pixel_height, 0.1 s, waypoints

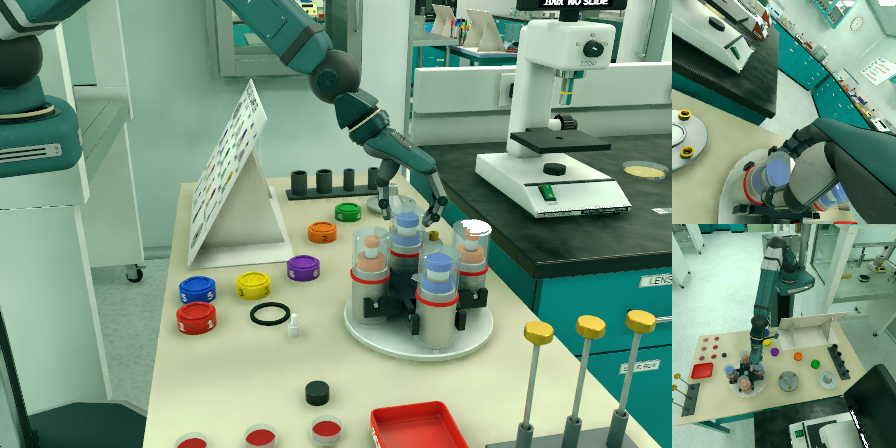R 114 342 857, 1 100 0, 97 -1 -25, 46, tips 15 16 124, 21 76 125, 4 77 125. Base. Camera 485, 0 39 92, 100 0 0

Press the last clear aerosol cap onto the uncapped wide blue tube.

R407214141501499501497t500499500i500501500m500501500 B500500500
